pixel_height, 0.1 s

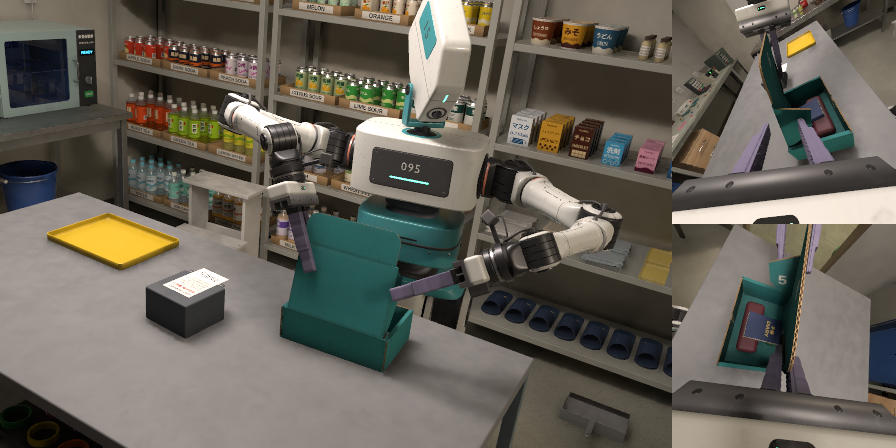R 3 556 1156, 33 85 -41, -40 -27 -88, 8. L 177 558 1078, -85 50 19, 39 35 85, 51. Base. Camera 718, 4 37 93, 100 -9 0

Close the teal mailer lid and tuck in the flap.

R311265162499500500492 L386289159509503505478 B500500500
